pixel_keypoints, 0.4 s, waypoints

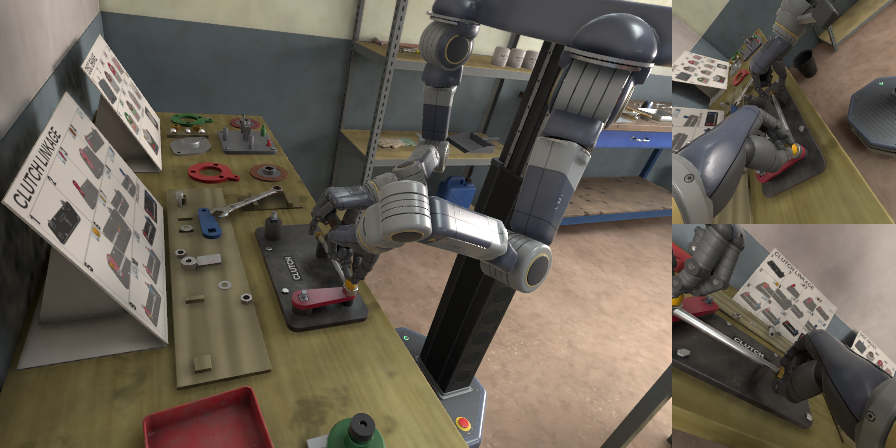R -35 20 897, -60 76 24, -72 -38 -58, 13, tips 15 27 124, 15 67 125, 6 43 74, -10 40 66, -21 39 59. L 32 94 744, -16 83 53, 34 55 -76, 0, tips 15 -41 123, 24 -55 126, 6 -53 122, -10 -41 60, -22 -41 54. Base. Camera 527, 15 -85 -51

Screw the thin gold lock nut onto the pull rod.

R517450501487516498479509502t500503500i500493500m500500500r500500500l500500500 L528499505519588502514574508t502497500i499504499m500497503r500500500l500500500 B500500500
